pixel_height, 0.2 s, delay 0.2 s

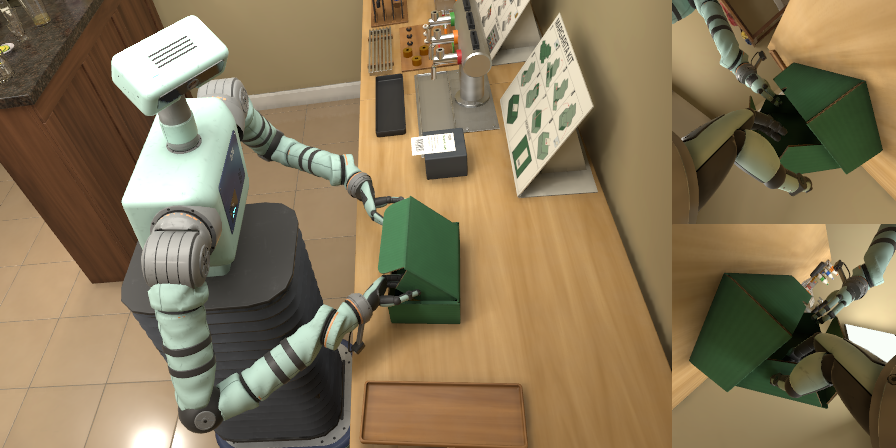R -14 1010 773, 100 9 -3, 3 1 100, 0, tips 14 34 103, 18 43 105, 7 43 104. L -21 1000 990, 95 17 -26, 26 4 96, 66, tips 12 0 104, 17 -78 105, 3 -78 105. Base. Camera 1116, -13 71 70, 98 18 0

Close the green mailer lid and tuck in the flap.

R415289105500500500500t507528484i498482490m497490494 L404191145487509552501t500500500i500500500m500501500 B500500500
